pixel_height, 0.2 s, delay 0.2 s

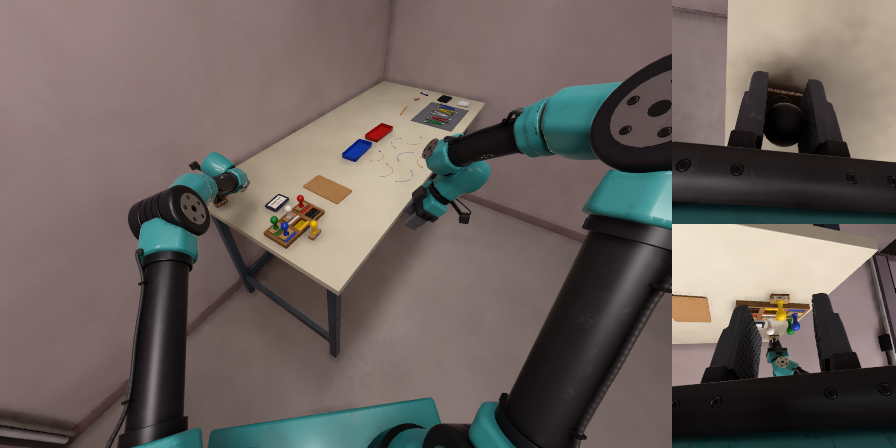R 215 522 534, -48 87 8, -15 0 -99, 43. L -469 659 798, -39 87 30, 61 0 80, 26. Camera 703, 0 72 70, 100 0 0

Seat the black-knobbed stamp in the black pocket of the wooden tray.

L223187085500500500486
